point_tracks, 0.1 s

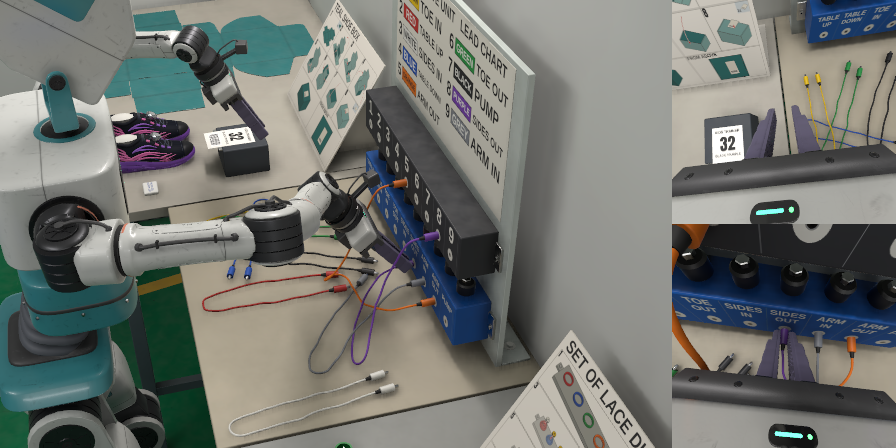R 132 75 1816, 64 51 58, 26 56 -79, 13. L -172 -213 2056, 50 62 61, 27 56 -79, 27. Base. Camera 2047, -2 -81 -58
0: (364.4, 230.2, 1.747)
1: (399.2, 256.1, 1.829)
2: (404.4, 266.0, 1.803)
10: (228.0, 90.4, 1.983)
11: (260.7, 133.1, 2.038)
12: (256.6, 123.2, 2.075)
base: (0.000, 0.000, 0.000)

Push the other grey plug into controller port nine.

0: (364.9, 230.1, 1.748)
1: (400.6, 257.9, 1.825)
2: (403.8, 263.9, 1.809)
10: (228.0, 90.4, 1.983)
11: (260.8, 133.0, 2.037)
12: (256.6, 123.1, 2.074)
